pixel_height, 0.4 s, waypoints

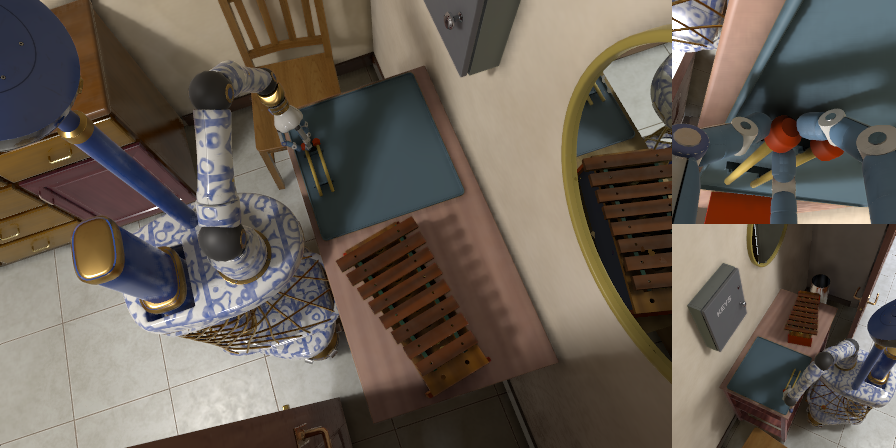R -255 1374 721, 32 88 -36, 93 -21 30, 20, tips 0 -18 146, 16 10 146, -15 8 145. Base. Camera 1400, -11 94 31, 99 11 0

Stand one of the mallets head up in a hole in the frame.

R303140056500500500485t500509496i489493494m511494494 B500500500
